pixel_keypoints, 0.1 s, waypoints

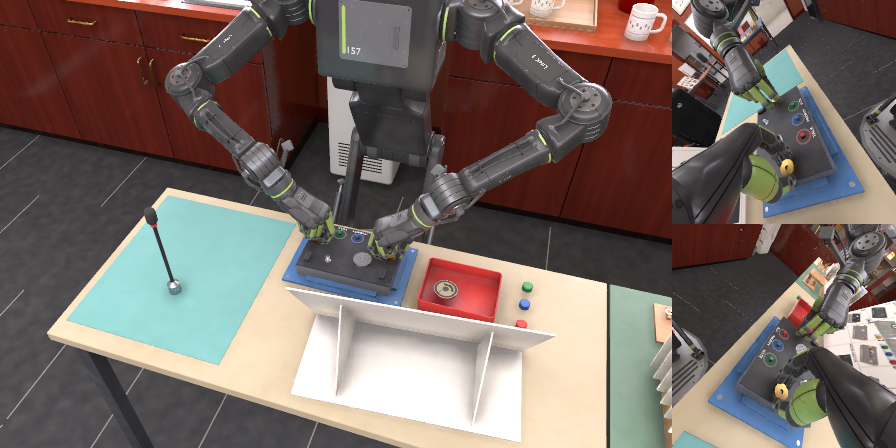R -49 25 1308, 2 72 70, 95 21 -24, 17, tips 14 31 124, 24 63 125, 6 64 125, -10 43 56, -22 42 51. L 120 64 1264, 3 72 69, 99 8 -12, 16, tips 14 -31 124, 24 -63 126, 6 -61 125, -10 -42 56, -22 -42 51. Base. Camera 1789, -2 -72 -69

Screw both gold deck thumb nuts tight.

R475456501473512500482518501t501509498i499498499m500494498r500499501l501499501 L556482501558544501549540501t502488497i499509497m500504498r500500500l500500500 B500500500
